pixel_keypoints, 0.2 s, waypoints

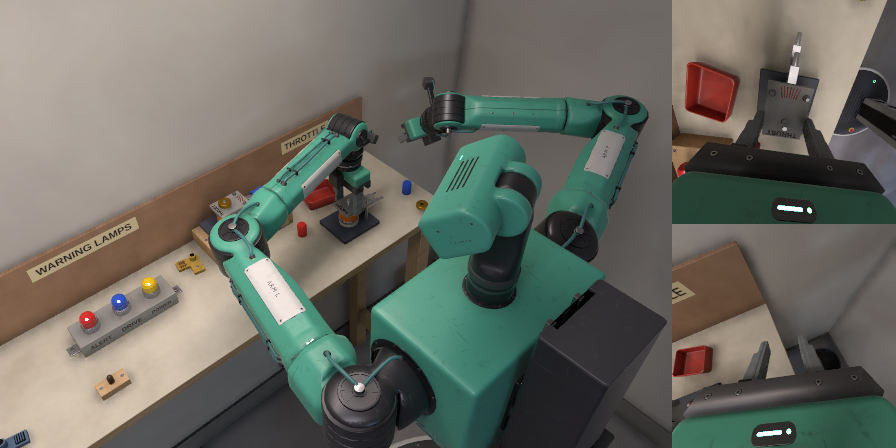R 194 -228 1541, -29 11 95, 90 -32 31, 42. L 30 -51 1452, 3 72 69, 63 52 -57, 57. Base. Camera 1041, -2 -72 -69

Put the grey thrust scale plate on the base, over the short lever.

R594348500 L510409501523482497499454504 B500500500
